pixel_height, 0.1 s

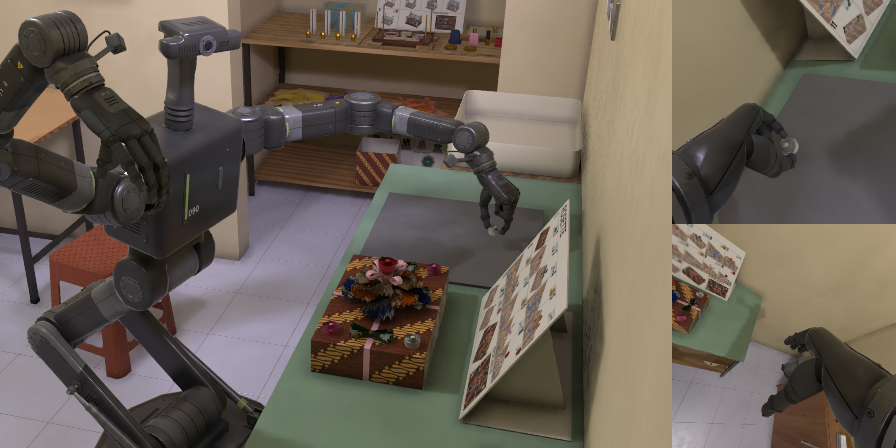R -290 495 1119, 0 100 0, 87 0 -49, 96, tips 15 -12 123, 21 106 124, 4 106 125, -13 107 122, -28 104 102. L 393 909 1796, 0 100 0, -71 0 71, 15, tips 15 -25 124, 15 -68 125, 7 -44 66, -9 -41 58, -21 -41 52. Base. Camera 977, 1 45 89, 100 -1 0

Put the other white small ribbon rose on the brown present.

R131178482500500500500 L482217101500506500485t500495500i501504499m500499500r499499500l501500500 B500500500
